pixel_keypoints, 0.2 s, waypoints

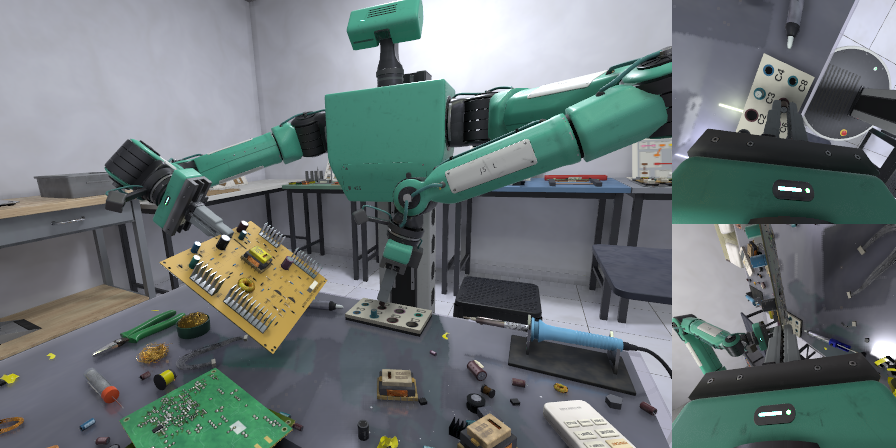R -195 18 588, 80 59 -10, -53 77 35, 2. L 98 141 688, -24 92 29, 28 -22 93, 10. Base. Camera 333, -5 -98 -21

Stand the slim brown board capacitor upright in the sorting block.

R336454500389508501385519498 L563525502547602495546607509 B500500500
